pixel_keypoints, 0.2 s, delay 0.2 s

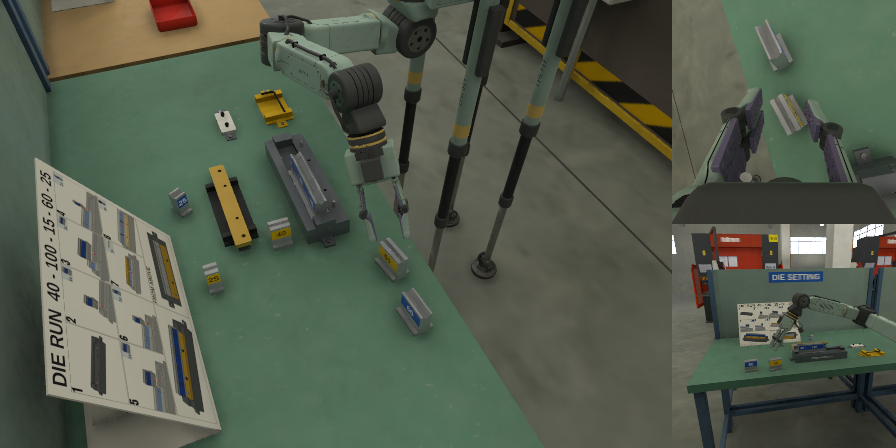R 91 6 935, 25 92 31, -97 20 17, 46. Base. Camera 824, 0 -66 -75

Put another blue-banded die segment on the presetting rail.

R555460452588549467553569439 B500500500
